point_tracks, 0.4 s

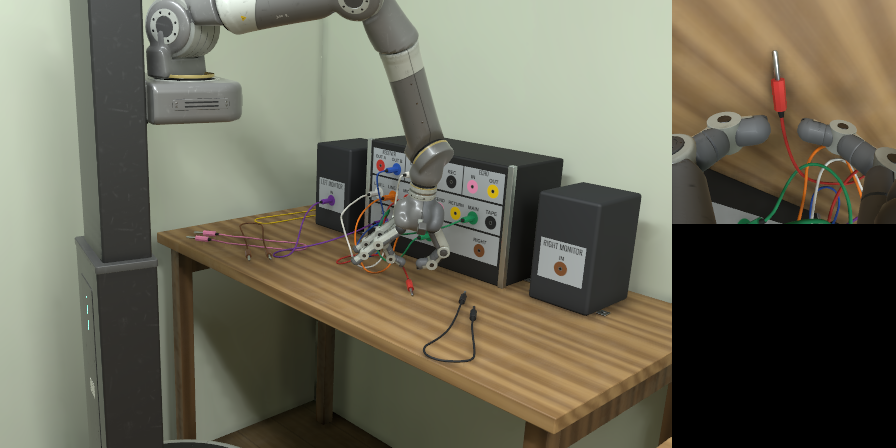R 171 96 1706, -11 90 42, -99 -13 4, 23, tips 0 -24 158, 30 125 157, 0 22 160, -30 125 157. Camera 599, 3 -96 -27
0: (417.1, 217.6, 1.656)
1: (418.4, 266.2, 1.705)
2: (400.0, 263.7, 1.707)
3: (0.000, -0.024, 0.158)
4: (0.030, 0.125, 0.157)
5: (0.000, 0.022, 0.160)
6: (-0.030, 0.125, 0.157)

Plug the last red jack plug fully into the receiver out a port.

0: (415.4, 232.1, 1.699)
1: (417.3, 283.4, 1.723)
2: (399.1, 281.0, 1.724)
